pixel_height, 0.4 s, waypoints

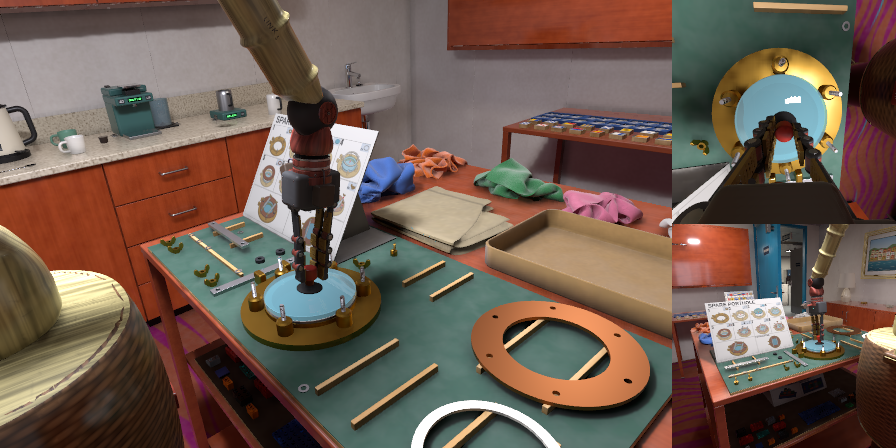R -79 398 725, -11 99 -9, -78 -14 -60, 26. Base. Camera 487, -3 40 92, 100 8 0

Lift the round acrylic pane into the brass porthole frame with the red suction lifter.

R312263096488500515474
